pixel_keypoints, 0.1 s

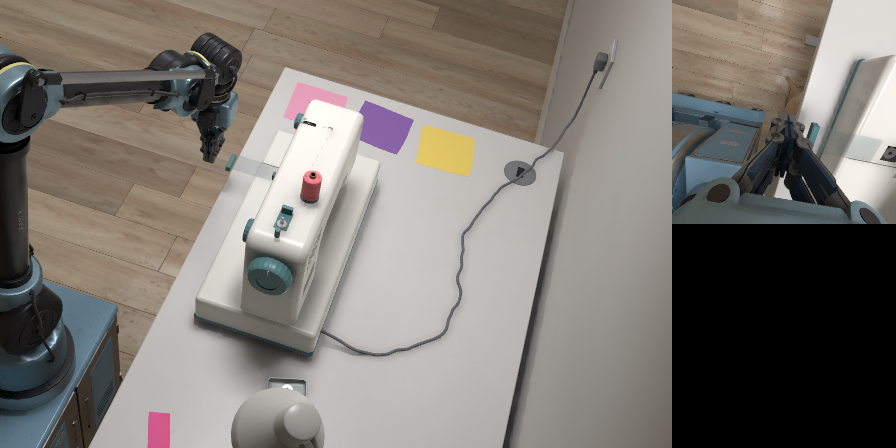R -259 -157 2046, -12 62 77, 95 30 -9, 0. Camera 2343, 13 -62 -77

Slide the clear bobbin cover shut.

R381330501373388501385393501
